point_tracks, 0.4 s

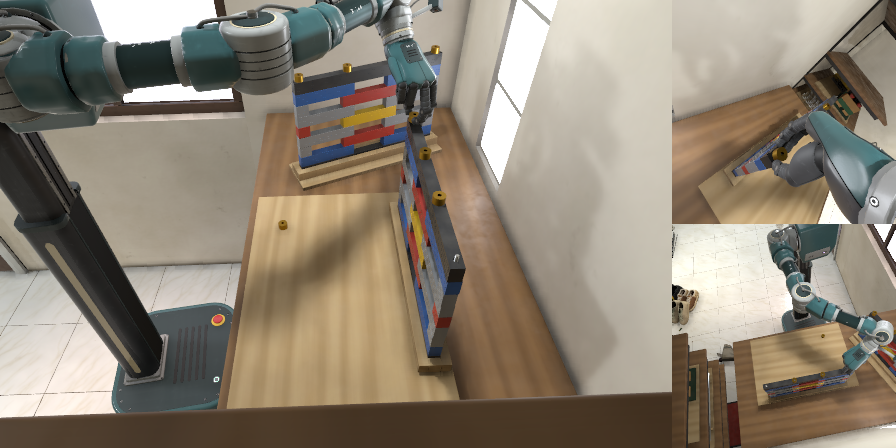R 158 -223 864, 2 72 70, 45 62 -65, 19, tips 15 30 124, 24 64 125, 5 64 125, -9 41 57, -22 39 52. Base. Camera 743, -2 -72 -70
0: (420.6, 52.8, 0.780)
1: (408.1, 107.7, 0.877)
2: (419.2, 116.5, 0.851)
3: (0.015, 0.030, 0.124)
4: (0.024, 0.064, 0.125)
5: (0.005, 0.064, 0.125)
6: (-0.009, 0.041, 0.057)
7: (-0.022, 0.039, 0.052)
base: (0.000, 0.000, 0.000)

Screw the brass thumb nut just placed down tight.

0: (421.3, 52.9, 0.779)
1: (405.0, 109.3, 0.871)
2: (422.6, 114.6, 0.855)
3: (0.015, 0.031, 0.124)
4: (0.023, 0.064, 0.125)
7: (-0.021, 0.039, 0.052)
